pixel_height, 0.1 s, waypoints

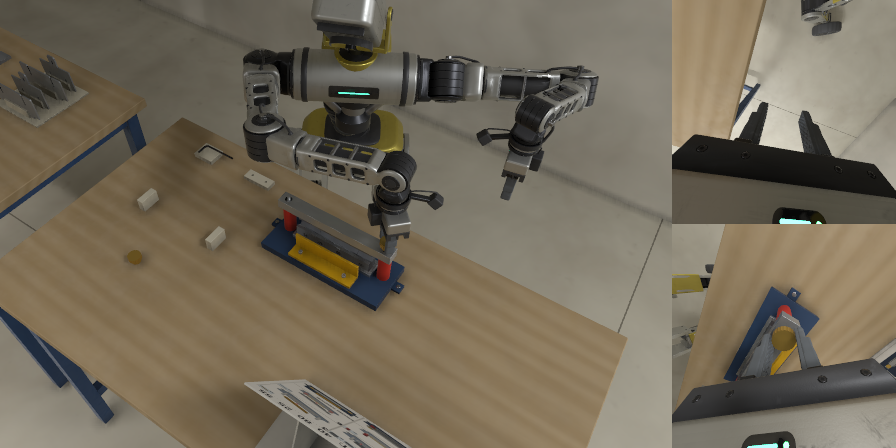R 122 972 760, 0 100 0, 20 0 -98, 31. L 402 948 900, 0 100 0, 39 0 92, 44. Base. Camera 1119, 1 77 64, 100 -1 0

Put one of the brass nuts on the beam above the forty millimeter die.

R386241146500501500469 L507185172 B500500500
